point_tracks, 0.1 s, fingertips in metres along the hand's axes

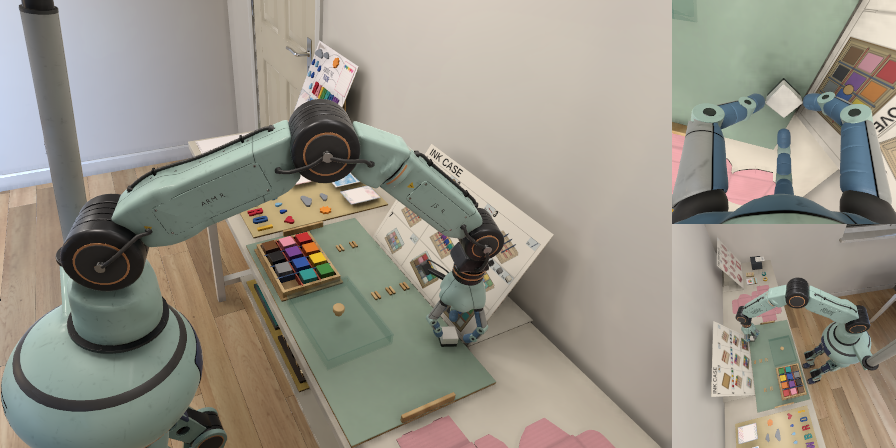R 249 220 1040, -4 80 59, 95 -16 28, 51, tips 0 -33 146, 29 17 147, -29 17 147. Base. Camera 836, 4 -81 -59
0: (463.3, 285.6, 0.969)
1: (437.6, 330.5, 1.030)
2: (467.0, 323.2, 1.050)
3 thumb: (0.000, -0.033, 0.146)
4 index: (0.029, 0.017, 0.147)
5 middle: (-0.029, 0.017, 0.147)
base: (0.000, 0.000, 0.000)

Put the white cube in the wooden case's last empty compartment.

0: (462.3, 287.9, 0.974)
1: (436.8, 332.5, 1.035)
2: (465.9, 325.1, 1.055)
4 index: (0.029, 0.017, 0.146)
5 middle: (-0.029, 0.017, 0.146)
